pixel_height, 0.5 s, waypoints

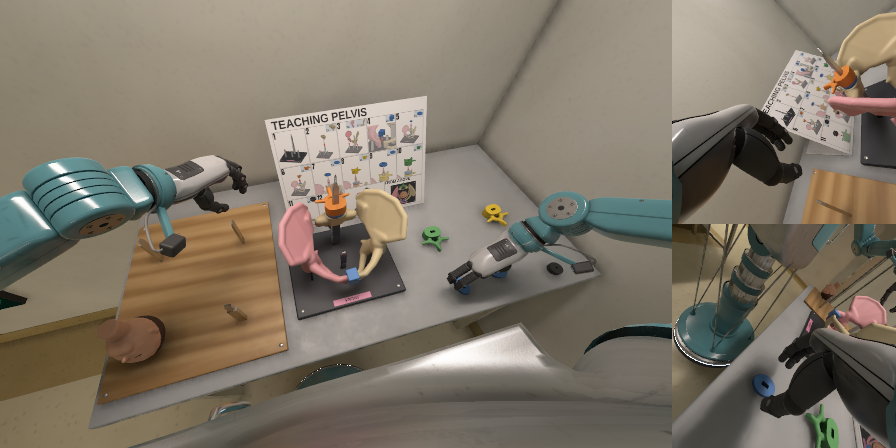R 316 537 218, 0 100 1, -96 0 -27, 59, tips 15 10 125, 24 84 125, 6 84 126. L -206 357 314, 2 95 32, -50 29 -82, 32, tips 15 -23 125, 23 -70 126, 7 -70 125. Base. Head -15 55. Camera 577, 0 82 57, 100 0 0

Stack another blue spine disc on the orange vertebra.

R463284002499500501483t500512499i500492500m500491499 L230196220500500500499t500500500i500500500m500499500 B500500500
